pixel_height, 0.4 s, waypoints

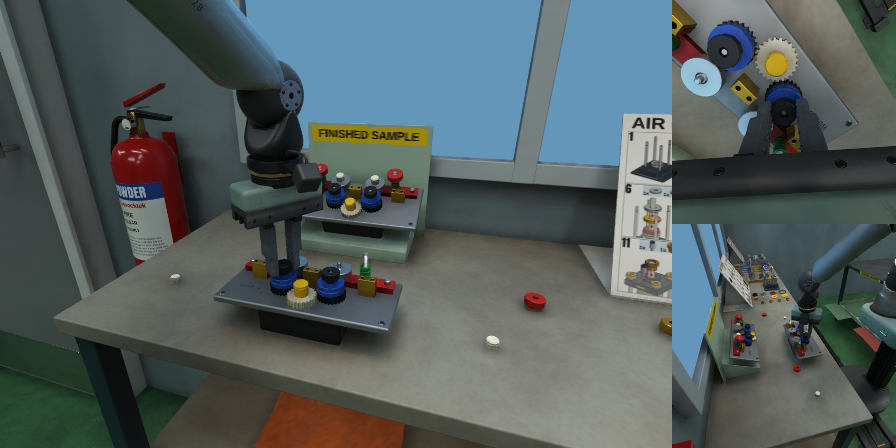R -77 253 458, 0 100 0, -80 0 -60, 22. Base. Camera 345, 0 39 92, 100 1 0

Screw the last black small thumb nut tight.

R282262091500500499515 B500500500
